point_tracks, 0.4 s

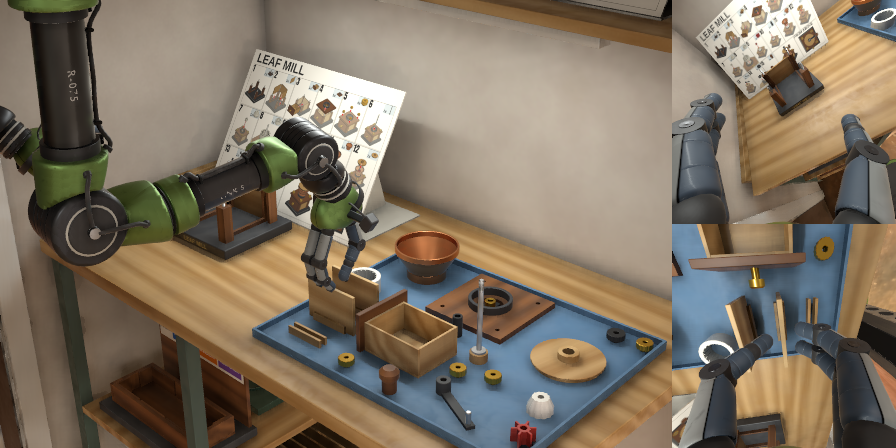R -2 81 1623, -3 92 38, -70 25 -67, 24, tips 0 -21 146, 12 20 147, -12 20 147. L -398 -97 1754, 70 15 70, 30 82 -48, 126, tips 0 75 145, 12 -74 147, -12 -74 147. Base. Camera 880, -3 -90 -44
0: (336.2, 203.0, 1.577)
1: (343.4, 270.6, 1.637)
2: (323.8, 278.7, 1.608)
3: (0.000, -0.021, 0.146)
4: (0.012, 0.020, 0.147)
5: (-0.012, 0.020, 0.147)
10: (34.8, 151.2, 1.670)
11: (107.4, 200.5, 1.719)
12: (90.4, 131.3, 1.789)
13: (0.000, 0.075, 0.145)
14: (0.012, -0.074, 0.147)
15: (-0.012, -0.074, 0.147)
base: (0.000, 0.000, 0.000)

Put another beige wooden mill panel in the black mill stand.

0: (336.3, 219.7, 1.590)
1: (343.5, 286.1, 1.650)
2: (324.2, 294.4, 1.621)
10: (34.9, 151.1, 1.670)
11: (107.5, 200.4, 1.719)
12: (90.5, 131.3, 1.789)
